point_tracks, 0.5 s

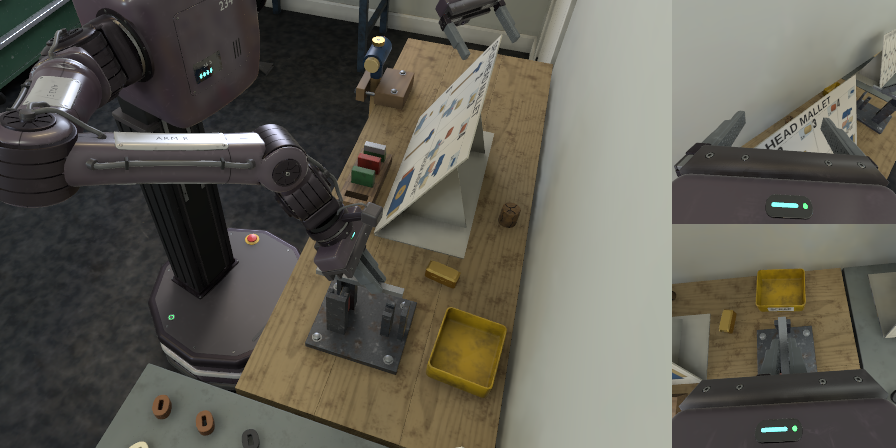R 65 94 879, 54 68 49, -33 71 -62, 11. L 302 -356 1062, 42 89 -18, -89 37 -27, 110. Base. Camera 878, 0 -66 -75
0: (334.8, 231.2, 0.820)
1: (377.3, 273.4, 0.888)
2: (371.9, 288.2, 0.869)
10: (460.0, -6.9, 1.083)
11: (461.0, 51.9, 1.045)
12: (514.6, 33.4, 1.080)
base: (0.000, 0.000, 0.000)

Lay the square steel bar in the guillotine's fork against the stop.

0: (334.6, 232.8, 0.824)
1: (375.9, 277.2, 0.889)
2: (372.5, 286.7, 0.877)
10: (459.9, -7.0, 1.083)
11: (461.0, 51.9, 1.045)
12: (514.6, 33.3, 1.079)
